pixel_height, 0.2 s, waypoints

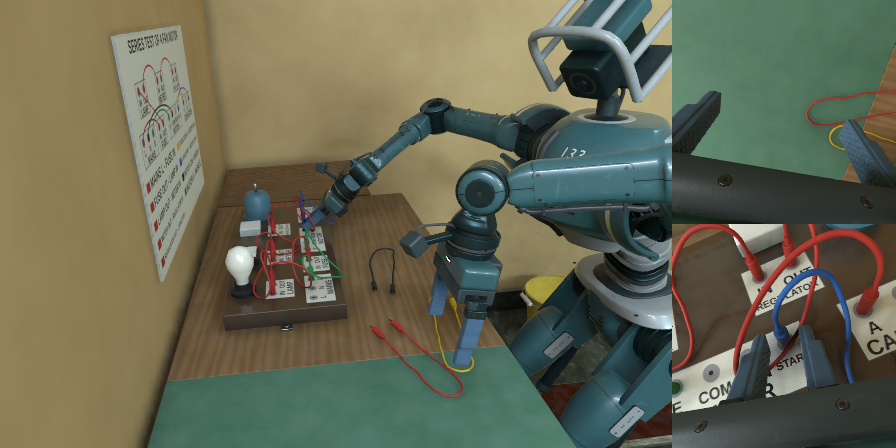R -102 538 1312, -73 67 8, 10 0 99, 28. L 135 421 615, -18 98 -1, -10 0 100, 110. Base. Camera 595, -2 38 92, 100 5 0

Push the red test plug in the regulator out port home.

R317213085500500500500 L447329173500500500500 B500500500
